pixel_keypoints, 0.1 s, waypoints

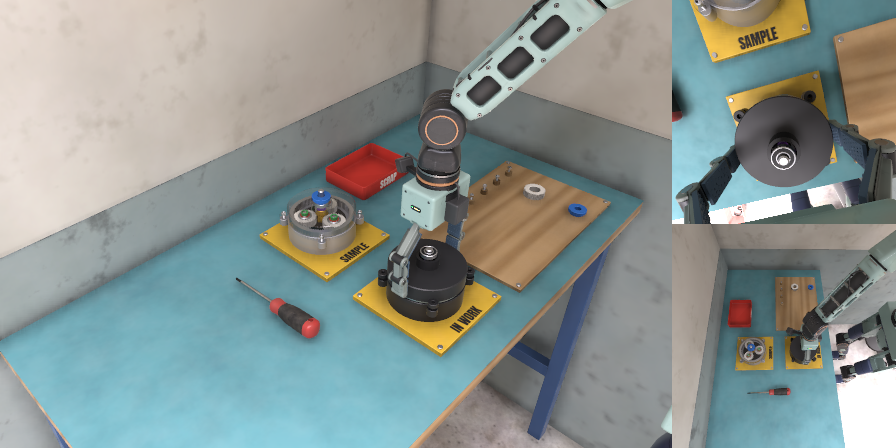R 152 78 989, 1 80 60, 70 -44 57, 131. Base. Camera 1583, -1 -80 -60

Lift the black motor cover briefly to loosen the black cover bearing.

R596486502563603505613542499 B500500500
